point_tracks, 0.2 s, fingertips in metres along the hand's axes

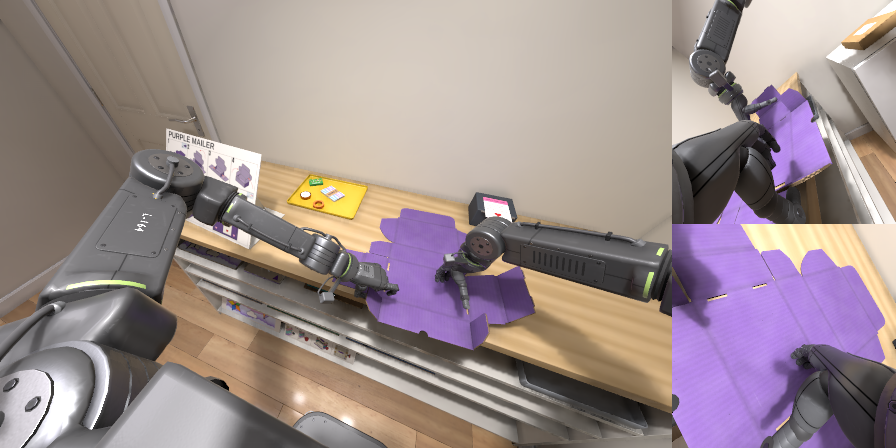R 295 179 575, 2 98 21, -3 -21 98, 81, tips 13 -26 94, 17 105 95, 4 103 95, -10 105 93, -24 101 75. L 102 180 559, 24 70 67, -97 15 20, 31, tips 13 -9 91, 13 -69 92, 5 -37 62, -8 -34 55, -18 -33 50. Base. Camera 566, 0 -72 -69
0: (454.0, 248.2, 0.549)
1: (461.2, 303.8, 0.525)
2: (440.2, 283.4, 0.624)
3 thumb: (0.013, -0.026, 0.094)
4 index: (0.017, 0.105, 0.095)
5 middle: (0.004, 0.103, 0.095)
6 ring: (-0.010, 0.105, 0.093)
7 little: (-0.024, 0.101, 0.075)
10: (369.2, 268.1, 0.478)
11: (365.8, 296.0, 0.564)
12: (386.4, 294.3, 0.554)
13 thumb: (0.013, -0.009, 0.091)
14 index: (0.013, -0.069, 0.092)
15 middle: (0.005, -0.037, 0.062)
16 ring: (-0.008, -0.034, 0.055)
17 little: (-0.018, -0.033, 0.050)
base: (0.000, 0.000, 0.000)

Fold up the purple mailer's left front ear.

0: (451.7, 250.8, 0.561)
1: (460.6, 305.8, 0.531)
2: (439.5, 287.1, 0.630)
3 thumb: (0.013, -0.025, 0.094)
4 index: (0.018, 0.101, 0.097)
5 middle: (0.005, 0.127, 0.082)
6 ring: (-0.010, 0.106, 0.092)
7 little: (-0.024, 0.101, 0.074)
10: (390.4, 269.0, 0.462)
11: (383.5, 297.8, 0.547)
12: (405.2, 296.2, 0.537)
13 thumb: (0.012, -0.009, 0.091)
17 little: (-0.018, -0.033, 0.051)
